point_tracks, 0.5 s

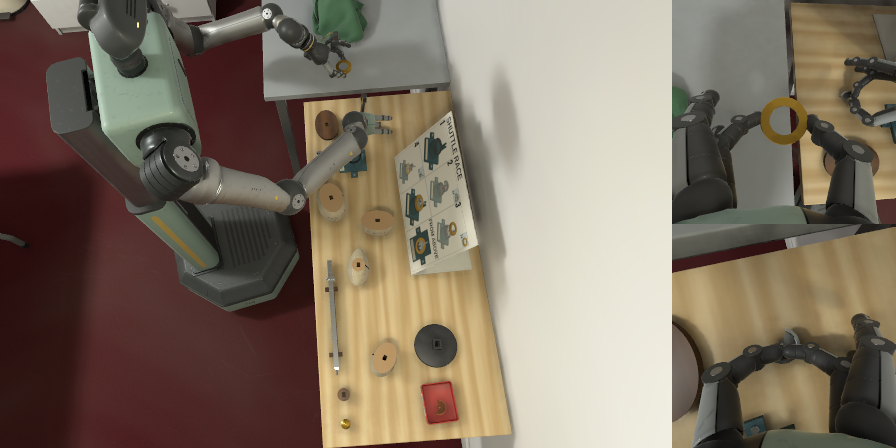R 107 -352 1763, 22 -19 96, 98 8 -21, 0, tips 0 -11 129, 23 81 144, 0 6 131, -23 84 143. L 22 -541 1716, 71 26 66, -2 94 -35, 46, tips 0 33 144, 23 -78 145, 0 -31 146, -23 -78 145. Base. Camera 1548, -4 -35 -94
0: (359.5, 123.0, 1.648)
1: (362.5, 123.1, 1.765)
2: (368.1, 123.3, 1.761)
3: (0.000, -0.011, 0.129)
4: (0.023, 0.081, 0.144)
5: (0.000, 0.006, 0.131)
6: (-0.023, 0.084, 0.143)
10: (315.9, 48.0, 1.637)
11: (341.3, 73.2, 1.704)
12: (341.7, 57.4, 1.728)
13: (0.000, 0.033, 0.144)
14: (0.023, -0.078, 0.145)
15: (0.000, -0.031, 0.146)
16: (-0.023, -0.078, 0.145)
base: (0.000, 0.000, 0.000)

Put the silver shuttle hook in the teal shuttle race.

0: (362.1, 123.7, 1.647)
1: (362.7, 123.6, 1.765)
2: (368.4, 123.2, 1.761)
3: (0.000, -0.004, 0.126)
4: (0.023, 0.078, 0.145)
5: (0.000, -0.004, 0.125)
6: (-0.023, 0.079, 0.145)
10: (315.9, 48.0, 1.637)
11: (341.3, 71.4, 1.707)
12: (341.6, 59.1, 1.725)
13: (0.000, 0.001, 0.132)
15: (0.000, 0.016, 0.123)
